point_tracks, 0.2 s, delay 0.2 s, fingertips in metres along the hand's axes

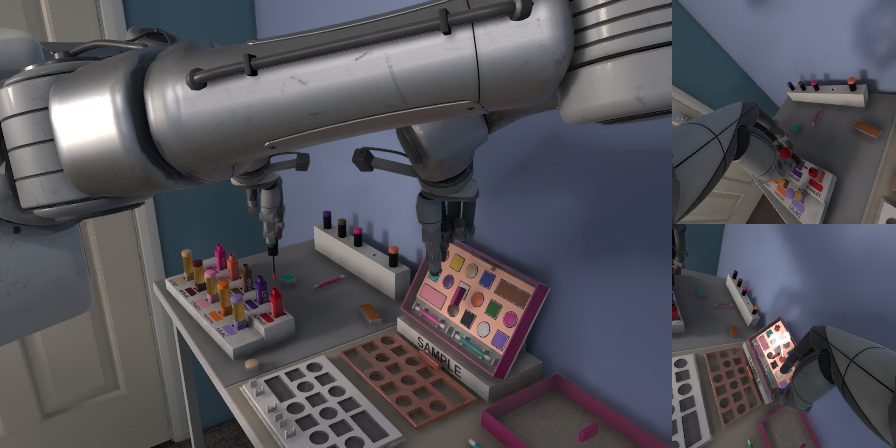R 138 46 809, 3 92 39, 37 -37 85, 14, tips 15 30 134, 16 72 136, 7 47 80, -11 43 71. L -110 19 1025, 3 92 39, -2 39 -92, 11, tips 16 -38 134, 26 -65 135, 6 -64 135, -11 -47 60. Camera 614, -3 -92 -39
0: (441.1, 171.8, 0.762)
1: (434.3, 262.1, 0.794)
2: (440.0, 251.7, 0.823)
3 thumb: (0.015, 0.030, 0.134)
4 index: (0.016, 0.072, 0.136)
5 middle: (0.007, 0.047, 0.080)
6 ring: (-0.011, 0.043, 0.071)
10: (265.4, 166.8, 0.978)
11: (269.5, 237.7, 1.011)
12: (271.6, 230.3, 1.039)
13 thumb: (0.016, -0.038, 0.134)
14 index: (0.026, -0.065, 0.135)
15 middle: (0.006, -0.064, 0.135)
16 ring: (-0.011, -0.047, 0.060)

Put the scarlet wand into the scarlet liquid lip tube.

0: (441.1, 171.8, 0.762)
1: (434.3, 262.0, 0.794)
2: (440.0, 251.7, 0.823)
3 thumb: (0.015, 0.029, 0.134)
4 index: (0.016, 0.071, 0.136)
10: (264.1, 171.8, 0.978)
11: (269.4, 240.9, 1.017)
12: (270.8, 235.9, 1.035)
13 thumb: (0.015, -0.053, 0.129)
14 index: (0.024, -0.057, 0.132)
15 middle: (0.006, -0.057, 0.132)
16 ring: (-0.011, -0.046, 0.060)
